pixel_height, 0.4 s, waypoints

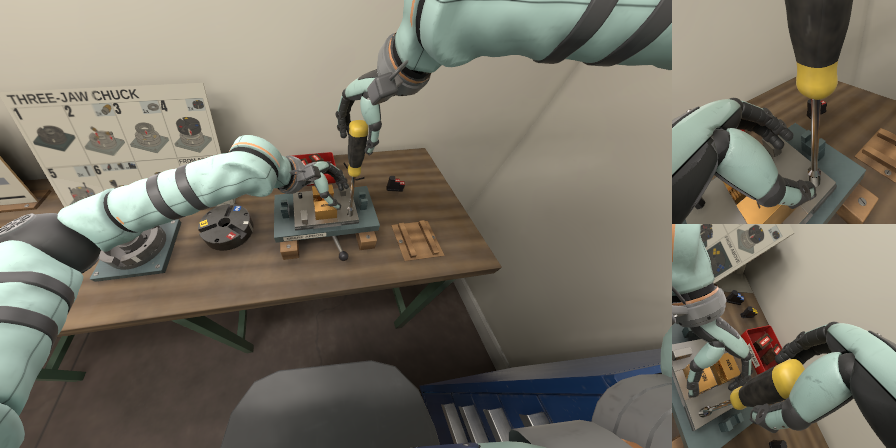R 40 215 338, 0 100 0, -58 0 82, 47, tips 13 10 104, 20 69 105, 5 69 105. L 14 354 342, 60 79 -12, -20 0 -98, 45, tips 12 -10 104, 20 -68 105, 5 -69 105. Base. Camera 492, 1 80 60, 100 -1 0

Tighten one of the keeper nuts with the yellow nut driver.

R357138278500500500490t500505500i500495500m500495500 L339194139500500500499t500500500i500500500m500501500 B500500500
